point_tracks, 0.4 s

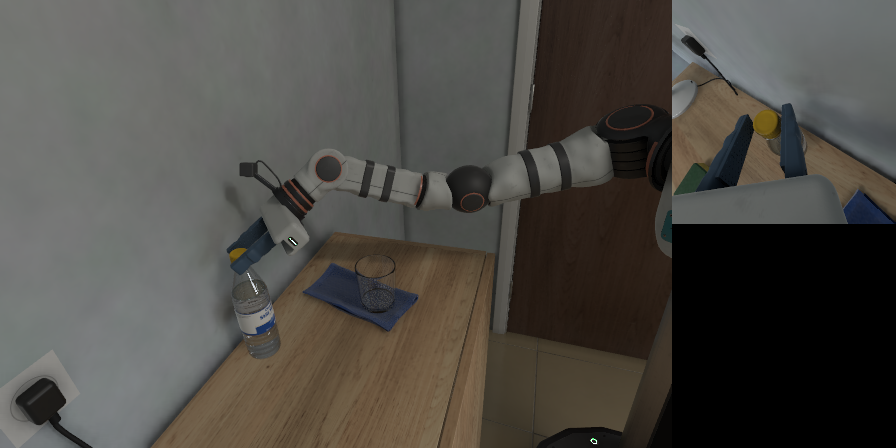R -169 47 687, -74 67 3, -34 -42 84, 42. Camera 556, -12 -87 -48
0: (287.9, 203.2, 0.684)
1: (238.0, 259.5, 0.661)
2: (233.2, 242.0, 0.714)

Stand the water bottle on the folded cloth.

0: (288.0, 205.4, 0.683)
1: (237.8, 261.6, 0.660)
2: (233.0, 244.0, 0.713)
